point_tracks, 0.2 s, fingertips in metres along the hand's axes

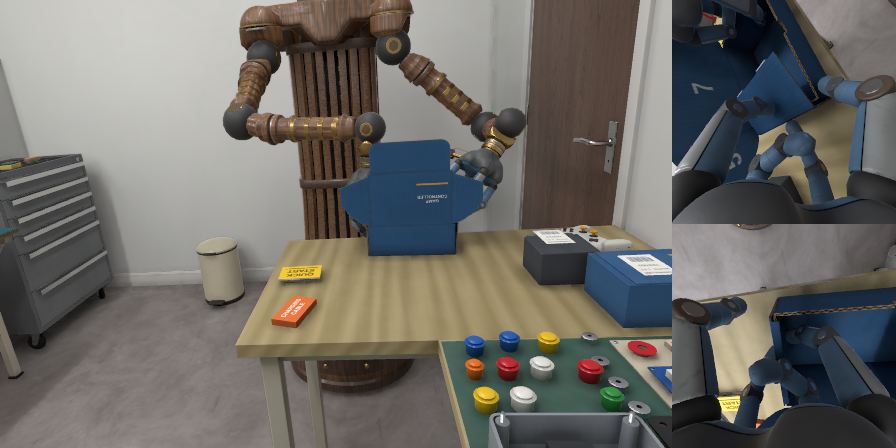R 101 16 1213, 4 95 31, 53 24 -81, 32, tips 0 -80 179, 17 0 178, 0 -28 107, -19 1 179. L 322 -44 1168, -56 83 -4, -4 2 100, 30, tips 0 75 179, 28 -4 181, 0 25 114, -17 0 178. Base. Camera 440, -8 -95 -31
0: (370.0, 187.3, 1.176)
1: (365.2, 226.3, 1.234)
2: (376.2, 231.0, 1.191)
3 thumb: (0.000, -0.080, 0.179)
4 index: (0.017, 0.000, 0.178)
5 middle: (0.000, -0.028, 0.107)
6 ring: (-0.019, 0.001, 0.179)
10: (477.1, 170.6, 1.172)
11: (450.2, 207.4, 1.193)
12: (456.0, 206.4, 1.143)
13 thumb: (0.000, 0.075, 0.179)
14 index: (0.028, -0.004, 0.181)
15 middle: (0.000, 0.025, 0.114)
16 ring: (-0.017, 0.000, 0.178)
base: (0.000, 0.000, 0.000)

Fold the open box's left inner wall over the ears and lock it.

0: (370.0, 190.3, 1.181)
1: (365.0, 229.0, 1.240)
2: (376.6, 234.0, 1.194)
4 index: (0.017, -0.001, 0.178)
5 middle: (0.001, -0.023, 0.121)
6 ring: (-0.015, 0.006, 0.177)
10: (477.1, 170.9, 1.172)
11: (450.2, 207.7, 1.192)
12: (456.0, 206.8, 1.143)
14 index: (0.021, 0.003, 0.181)
15 middle: (0.000, 0.026, 0.114)
16 ring: (-0.018, 0.000, 0.179)
